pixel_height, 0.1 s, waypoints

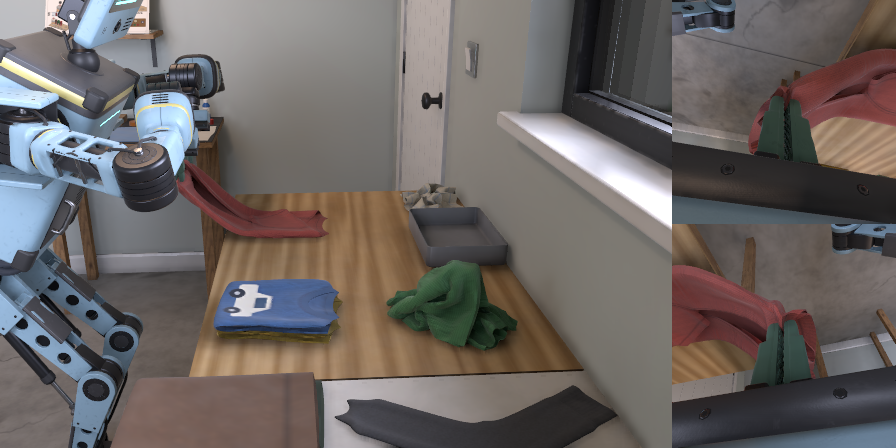R -371 442 1468, -3 93 37, -100 -1 -6, 3. L -378 439 1601, 2 93 -36, 100 0 6, 3. Base. Camera 602, 0 36 93, 100 0 0

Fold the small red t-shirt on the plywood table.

R175168177501500499497 L184152180499500500498 B501500500
